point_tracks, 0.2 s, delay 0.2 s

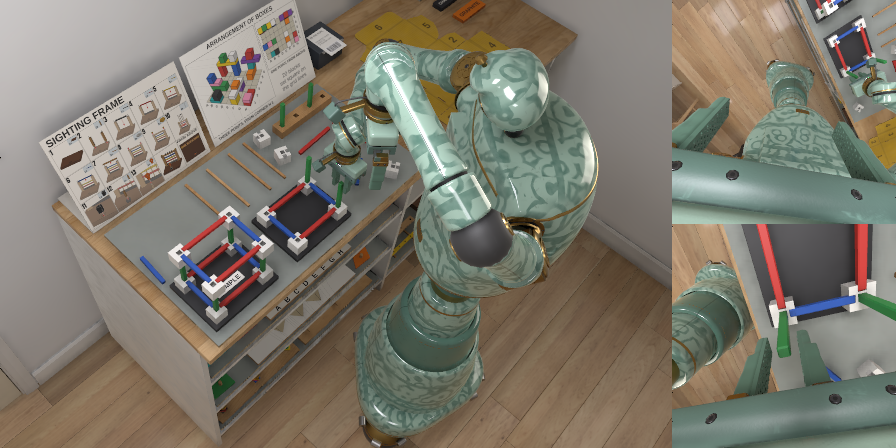R 14 -105 1819, -9 55 83, -73 -60 32, 28. L 66 -120 1217, -8 55 83, -5 -84 55, 110. Base. Camera 1612, 9 -55 -83
0: (344.8, 155.0, 1.720)
1: (346.9, 188.9, 1.811)
2: (333.7, 178.4, 1.827)
10: (381.2, 109.4, 1.117)
11: (369.2, 128.1, 1.253)
12: (374.8, 184.9, 1.181)
base: (0.000, 0.000, 0.000)

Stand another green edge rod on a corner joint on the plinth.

0: (340.8, 123.7, 1.715)
1: (343.2, 159.2, 1.806)
2: (329.9, 149.0, 1.822)
10: (381.2, 109.4, 1.117)
11: (369.3, 128.1, 1.252)
12: (374.9, 185.0, 1.181)
